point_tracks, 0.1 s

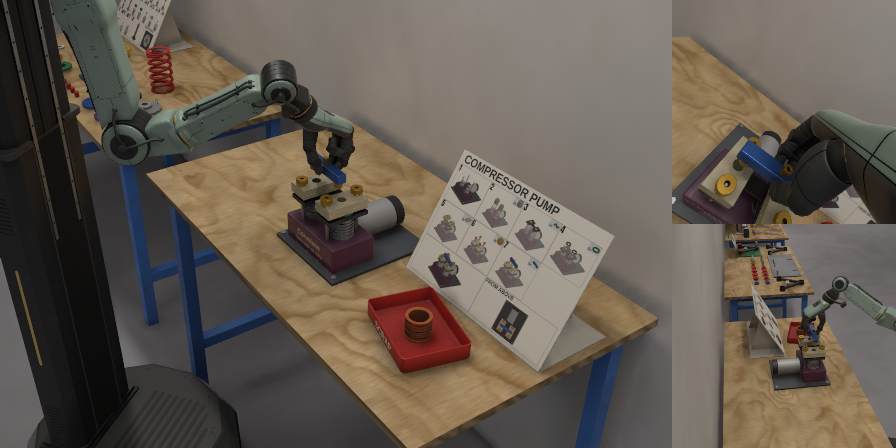R -21 -130 1824, 0 85 53, 83 -29 47, 18, tips 20 38 148, 31 76 150, 8 75 150, -13 52 67. Base. Camera 1103, -1 -84 -54
0: (325.3, 114.7, 1.760)
1: (318.2, 166.5, 1.815)
2: (332.7, 162.1, 1.833)
3: (0.020, 0.038, 0.148)
4: (0.031, 0.076, 0.150)
5: (0.008, 0.075, 0.150)
6: (-0.013, 0.052, 0.067)
base: (0.000, 0.000, 0.000)

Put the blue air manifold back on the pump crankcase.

0: (327.0, 122.4, 1.776)
1: (323.2, 172.5, 1.835)
2: (332.1, 169.7, 1.846)
3: (0.021, 0.059, 0.141)
4: (0.029, 0.065, 0.146)
5: (0.007, 0.064, 0.145)
